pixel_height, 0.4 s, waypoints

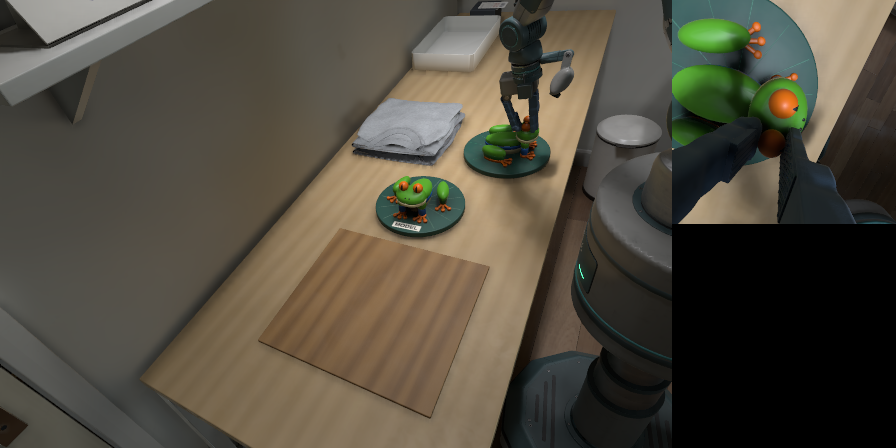R 394 638 990, 16 98 -8, 89 -18 -42, 22. Base. Camera 748, -12 66 74, 98 18 0

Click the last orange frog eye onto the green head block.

R530125109500500500546 B500500500
